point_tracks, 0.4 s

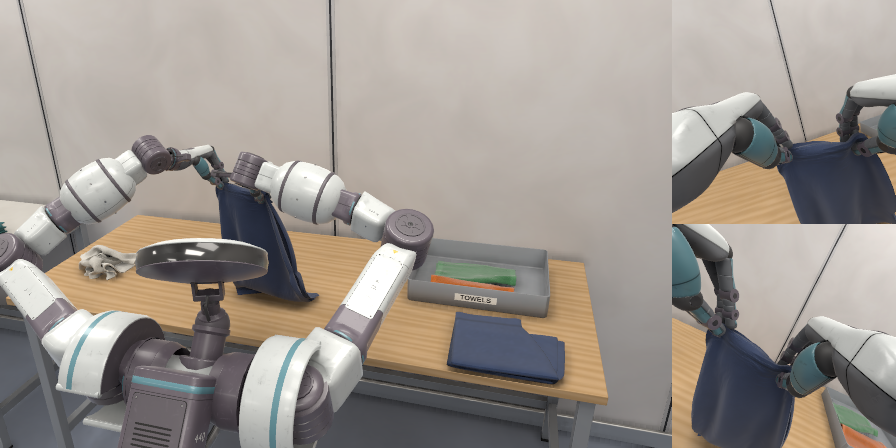R -221 -84 1754, -3 64 77, 25 -74 63, 4, tips 22 48 152, 30 72 154, 5 71 154. L -352 -132 1782, 46 65 60, -25 74 -62, 0, tips 21 -47 154, 30 -67 156, 6 -67 155. Base. Camera 1799, -2 -92 -40
0: (258.4, 166.3, 1.662)
1: (259.9, 197.8, 1.746)
2: (262.5, 192.2, 1.761)
3: (0.022, 0.048, 0.152)
4: (0.030, 0.072, 0.154)
5: (0.005, 0.071, 0.154)
10: (195.7, 150.9, 1.710)
11: (218.3, 181.9, 1.776)
12: (220.8, 177.3, 1.788)
13: (0.021, -0.047, 0.154)
14: (0.030, -0.067, 0.156)
15: (0.006, -0.067, 0.155)
base: (0.000, 0.000, 0.000)

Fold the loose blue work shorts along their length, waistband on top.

0: (256.5, 169.0, 1.637)
1: (258.1, 200.9, 1.721)
2: (260.4, 196.2, 1.734)
3: (0.023, 0.060, 0.148)
4: (0.030, 0.063, 0.151)
5: (0.006, 0.068, 0.152)
10: (192.4, 153.7, 1.684)
11: (215.4, 185.4, 1.749)
12: (217.9, 180.8, 1.761)
13: (0.023, -0.061, 0.150)
14: (0.029, -0.058, 0.153)
15: (0.006, -0.063, 0.153)
